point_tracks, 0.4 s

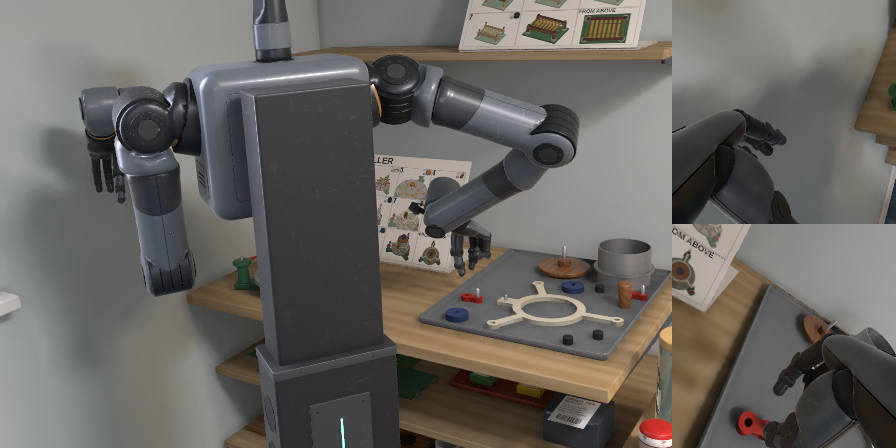R 308 100 1840, 5 96 29, 74 -23 63, 15, tips 17 25 123, 25 68 125, 6 44 74, -13 40 67. L -462 -70 1678, 7 96 28, 35 25 -91, 96, tips 17 13 122, 29 -106 123, 6 -107 125, -18 -107 121. Base. Camera 1530, -7 -96 -29
0: (467.2, 216.6, 1.806)
1: (462.7, 268.1, 1.829)
2: (472.3, 264.1, 1.851)
3: (0.017, 0.025, 0.123)
4: (0.025, 0.068, 0.125)
5: (0.006, 0.044, 0.074)
6: (-0.013, 0.040, 0.067)
10: (108.8, 134.2, 1.644)
11: (119.9, 196.1, 1.626)
12: (114.6, 184.7, 1.731)
13: (0.017, 0.013, 0.122)
14: (0.029, -0.106, 0.123)
15: (0.006, -0.107, 0.125)
16: (-0.018, -0.107, 0.121)
base: (0.000, 0.000, 0.000)

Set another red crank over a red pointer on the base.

0: (476.0, 231.7, 1.800)
1: (470.9, 283.1, 1.824)
2: (481.2, 279.2, 1.844)
4: (0.026, 0.068, 0.125)
5: (0.006, 0.044, 0.075)
10: (108.9, 134.3, 1.645)
11: (120.0, 196.2, 1.626)
12: (114.7, 184.7, 1.732)
